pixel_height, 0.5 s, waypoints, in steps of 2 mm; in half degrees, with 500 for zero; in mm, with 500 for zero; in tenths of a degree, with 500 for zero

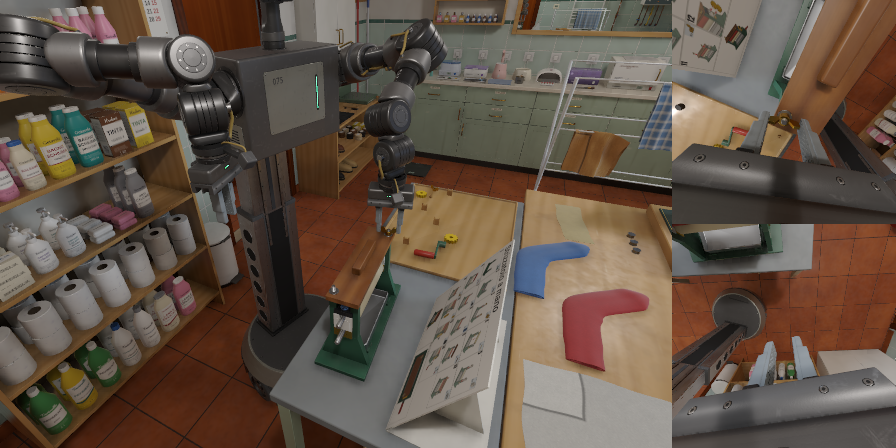R -237 383 631, 0 100 0, -27 0 -96, 24. L 126 529 781, 0 100 1, -98 0 21, 41. Base. Camera 1614, -1 55 83, 100 3 0

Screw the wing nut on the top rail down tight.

R225212615500500500500 L387227543500635500490 B500500500
